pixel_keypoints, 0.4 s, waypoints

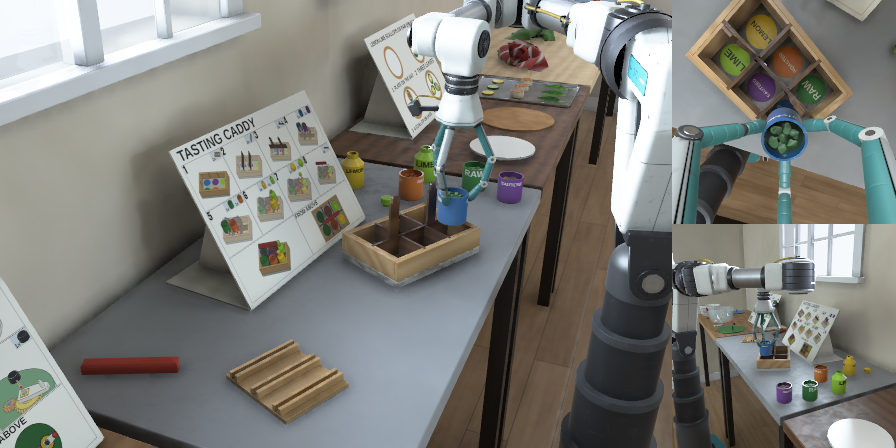R 223 -55 1408, 0 90 44, 55 -37 75, 48, tips 0 -30 198, 26 16 199, -26 16 199. Base. Camera 693, 0 -90 -44

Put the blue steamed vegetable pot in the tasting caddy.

R618373505608469509619455501t500525493i467480487m534480487 B500500500
